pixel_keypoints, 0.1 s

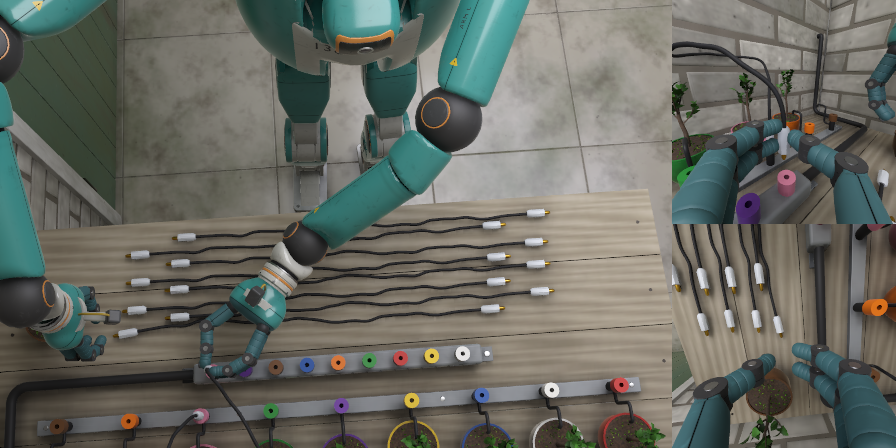R -369 160 1105, 5 30 95, 1 95 -30, 17, tips 0 -18 145, 12 16 146, -12 16 147. L -186 213 1099, -59 78 -21, -81 -56 19, 5, tips 0 12 144, 12 -10 146, -12 -11 147. Base. Camera 1221, 0 -27 -96

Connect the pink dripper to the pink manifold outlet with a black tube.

R242644544267645539267676541t500500500i500500500m500501499 L424617507371706508381717509t500476487i500519490m500521490 B500500500
